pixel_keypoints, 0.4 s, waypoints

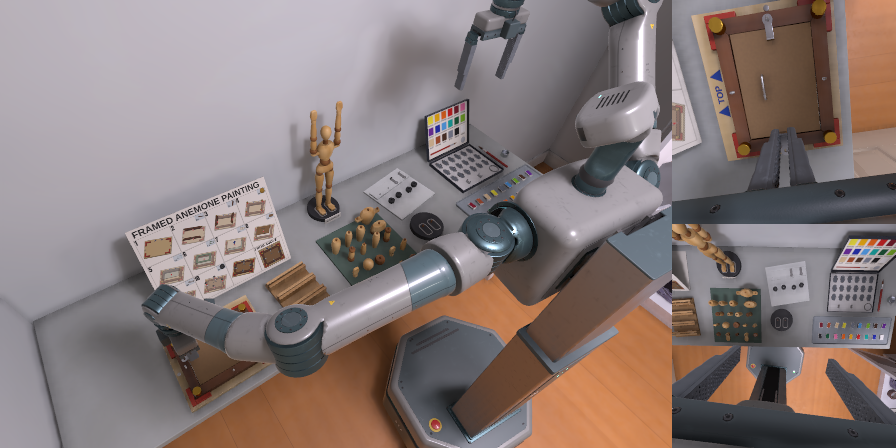R 377 -379 1044, -4 65 76, 89 -32 33, 128. L -381 340 1060, -4 64 76, 57 65 -51, 11. Base. Camera 1132, 5 -65 -76

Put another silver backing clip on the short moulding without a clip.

R659212500 L344671517357703519354694513 B500500500
